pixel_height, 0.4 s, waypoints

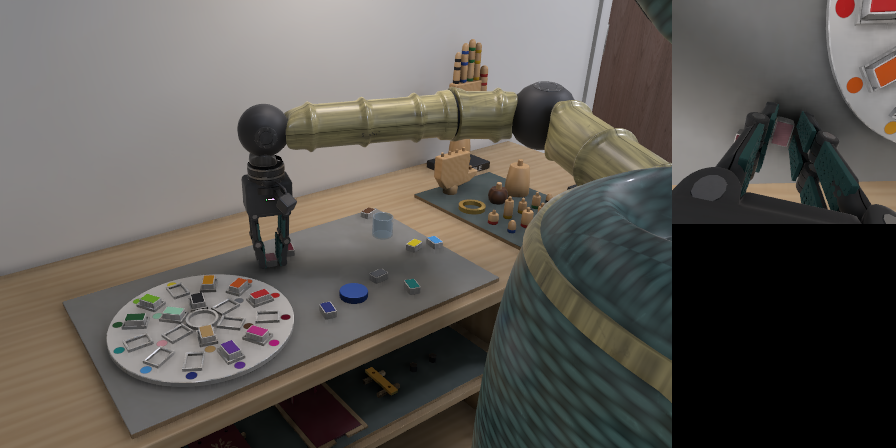R -120 543 988, 0 100 0, -96 0 -28, 25. Camera 578, 0 44 90, 100 0 0

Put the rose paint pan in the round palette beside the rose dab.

R270251035500499500491
